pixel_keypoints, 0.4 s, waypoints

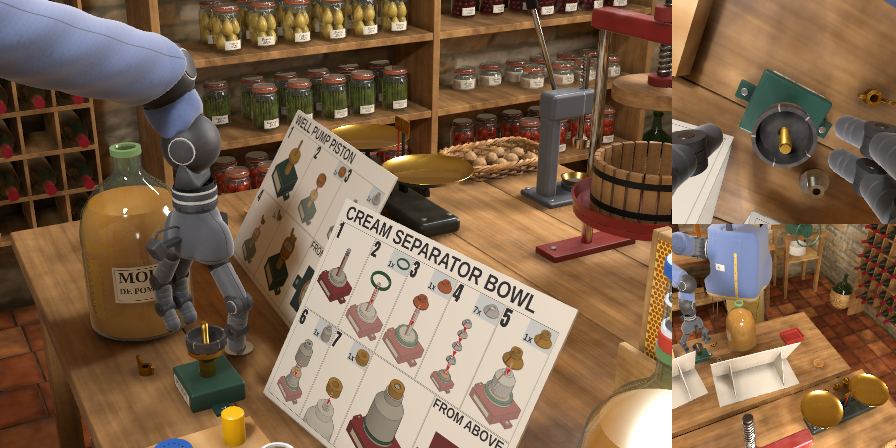R -183 140 1296, 1 93 38, -76 -24 61, 89, tips 0 -62 177, 15 50 178, -15 49 178. Base. Camera 729, -2 -92 -38

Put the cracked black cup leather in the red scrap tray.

R363538502390670507348641497t500515500i500491500m500493500
